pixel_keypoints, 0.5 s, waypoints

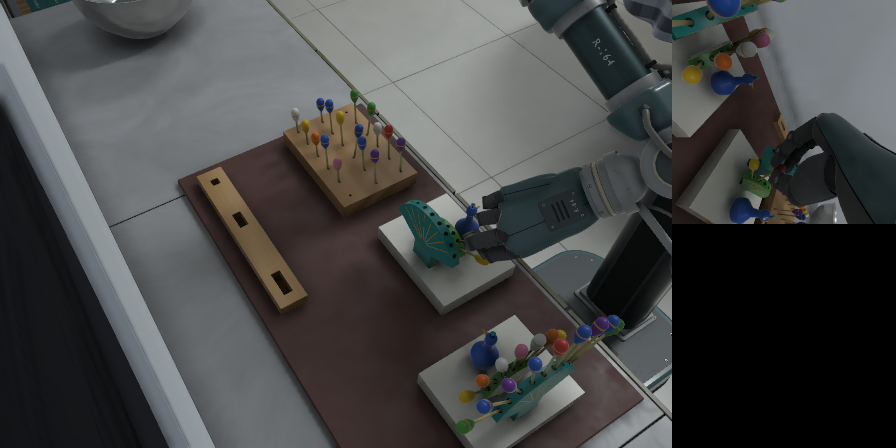R 181 17 732, -37 12 92, -83 39 -39, 2, tips 16 38 123, 24 54 125, 5 56 125, -10 43 56, -22 42 51. Base. Camera 1585, 0 -62 -79

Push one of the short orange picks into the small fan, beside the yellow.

R716504506652515504642524507t501513495i498494498m500492496r500499500l501499500 B500500500
